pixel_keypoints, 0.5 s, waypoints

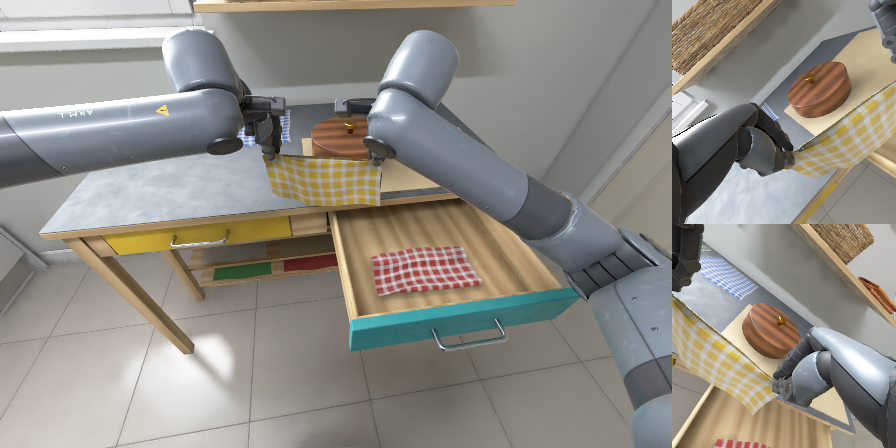R 79 -137 537, 0 61 79, -1 -79 61, 0, tips 17 32 123, 23 47 124, 6 44 123, -14 43 57. L -129 -148 547, 2 61 80, -12 79 -60, 0, tips 17 -38 124, 24 -54 123, 6 -50 126, -14 -43 56. Base. Head 0 45. Camera 1217, 0 -71 -71

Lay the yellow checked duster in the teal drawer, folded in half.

R636337583612416577608407574t503530487i499485492m500489493r500500500 L518346524515426529514415527t505466483i499513494m500518490r500500500 B500500500 E500500
